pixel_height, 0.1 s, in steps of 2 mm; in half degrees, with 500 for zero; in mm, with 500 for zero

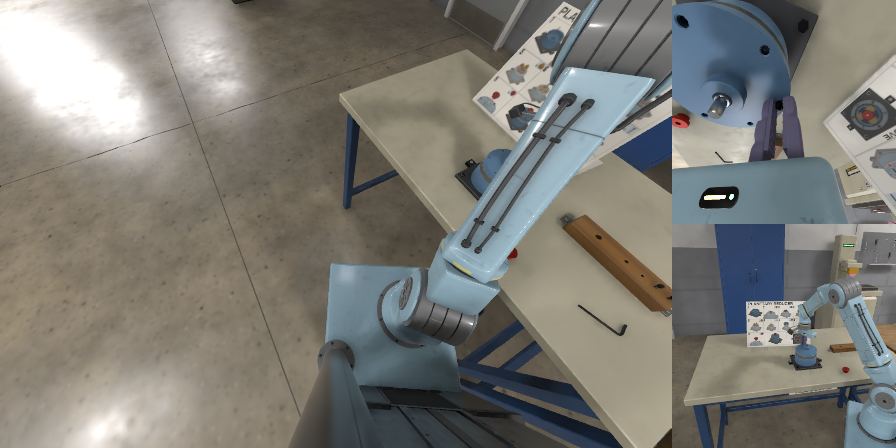R 520 468 438, 0 100 2, 51 -1 86, 8. Camera 1429, 0 90 43, 100 0 0

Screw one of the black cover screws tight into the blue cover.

R526154480500557501492
